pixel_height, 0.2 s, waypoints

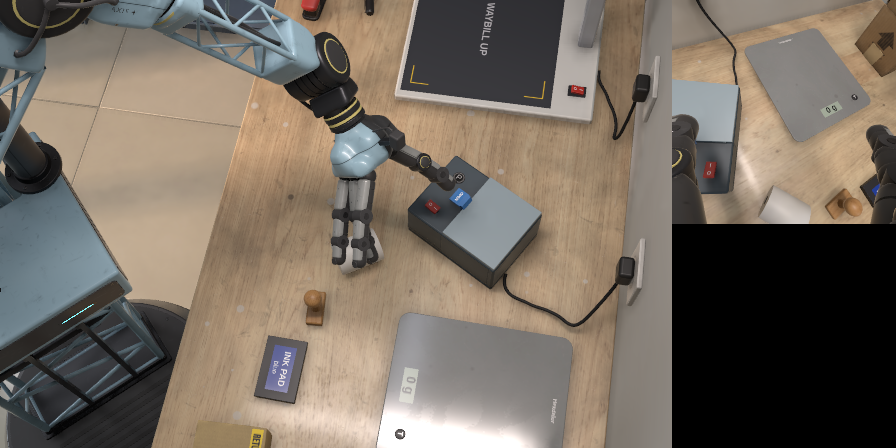R -8 1341 619, 46 67 -57, -68 -15 -72, 152, tips 0 -93 176, 30 125 157, 0 90 178, -30 125 157. Camera 1582, -8 91 41, 100 9 0

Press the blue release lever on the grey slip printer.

R412190220504499493500t500500500i500500500r500500500
